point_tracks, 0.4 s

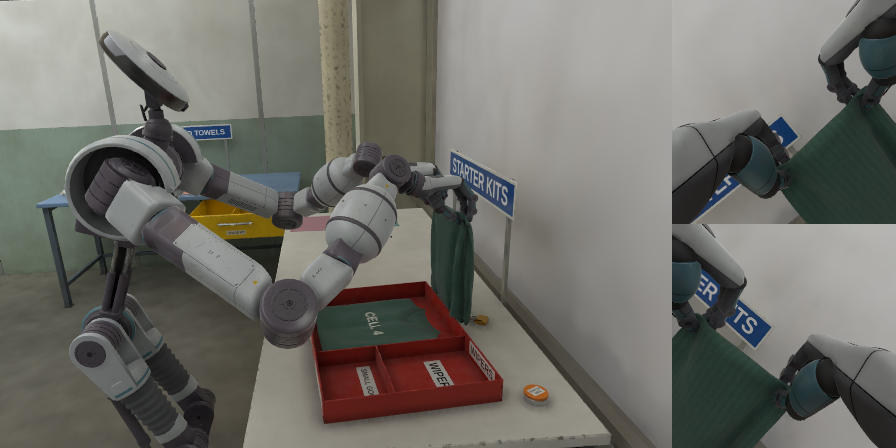R 339 -19 1289, 53 79 30, 80 -58 12, 2, tips 27 49 152, 30 73 155, 6 70 154. L 313 -71 1468, 54 78 30, -84 49 23, 3, tips 18 -44 153, 29 -67 154, 6 -68 155. Base. Camera 1539, -4 -96 -29
0: (439.4, 179.9, 1.252)
1: (456.8, 218.5, 1.287)
2: (463.1, 213.8, 1.290)
3: (0.027, 0.049, 0.152)
4: (0.030, 0.073, 0.155)
5: (0.006, 0.070, 0.154)
10: (417.4, 168.2, 1.431)
11: (433.0, 201.9, 1.471)
12: (439.6, 198.2, 1.465)
13: (0.018, -0.044, 0.153)
14: (0.029, -0.067, 0.154)
15: (0.006, -0.068, 0.155)
base: (0.000, 0.000, 0.000)

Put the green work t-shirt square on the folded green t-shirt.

0: (423.7, 182.4, 1.248)
1: (441.7, 220.9, 1.283)
2: (447.5, 216.7, 1.285)
3: (0.025, 0.071, 0.142)
4: (0.029, 0.055, 0.147)
5: (0.006, 0.063, 0.150)
10: (403.5, 170.3, 1.428)
11: (419.8, 203.9, 1.467)
12: (425.6, 200.6, 1.462)
13: (0.024, -0.073, 0.142)
14: (0.029, -0.050, 0.147)
15: (0.006, -0.057, 0.150)
